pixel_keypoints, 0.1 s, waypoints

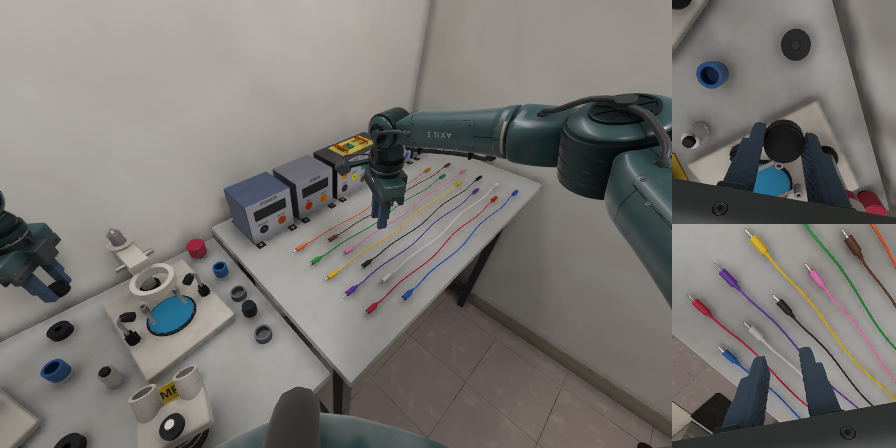R 97 -13 642, 0 75 66, -24 -64 73, 28. L -547 124 554, 0 76 66, -12 -65 75, 33. Base. Camera 1373, 0 -76 -65

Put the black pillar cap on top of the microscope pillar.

R547422502545501502538481502 L189471490235539469232550515 B500500500
